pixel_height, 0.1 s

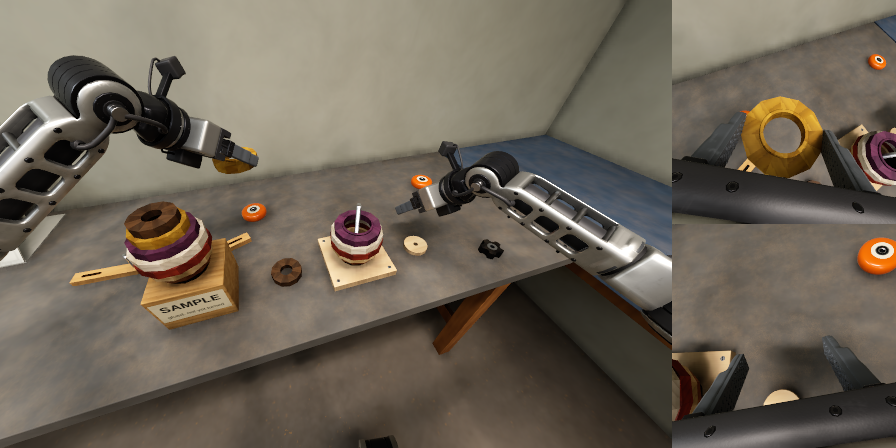R 198 366 465, -29 76 58, 89 0 45, 82. L -201 215 426, 29 68 68, 92 0 -39, 80. Base. Head -6 43. Camera 461, 0 68 73, 100 0 0

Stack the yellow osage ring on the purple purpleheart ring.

R414203095 L232154246500500500488 B455500501
